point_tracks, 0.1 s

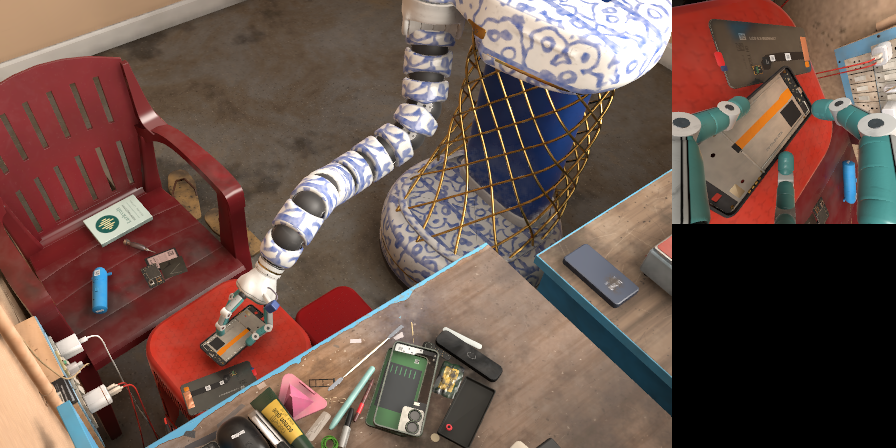R -226 230 1515, -52 84 16, -86 -51 -7, 69, tips 0 -44 146, 33 19 146, -37 24 147. Camera 1836, 2 -64 -77
0: (258.8, 282.9, 1.496)
1: (249.0, 338.7, 1.518)
2: (213.7, 318.3, 1.512)
3: (0.000, -0.044, 0.146)
4: (0.033, 0.019, 0.146)
5: (-0.037, 0.024, 0.147)

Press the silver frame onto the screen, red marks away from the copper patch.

0: (255.5, 299.9, 1.465)
1: (234.5, 350.9, 1.492)
2: (209.0, 327.8, 1.496)
3: (0.000, -0.040, 0.146)
5: (-0.032, 0.019, 0.146)
